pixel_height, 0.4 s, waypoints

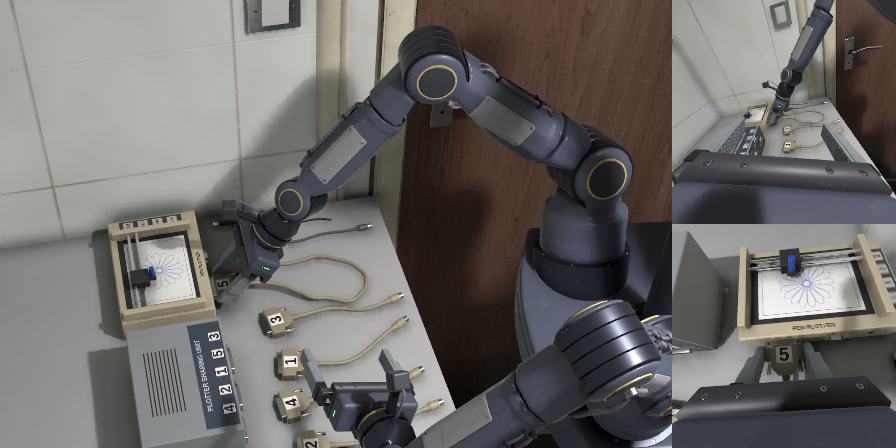R -165 1432 1262, -59 79 -13, -23 -1 97, 54. L 38 1238 954, -32 17 93, 91 32 25, 110. Camera 1468, 1 71 70, 100 -2 0

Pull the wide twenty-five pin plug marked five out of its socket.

R241283037500500499489 L348358231500500500500
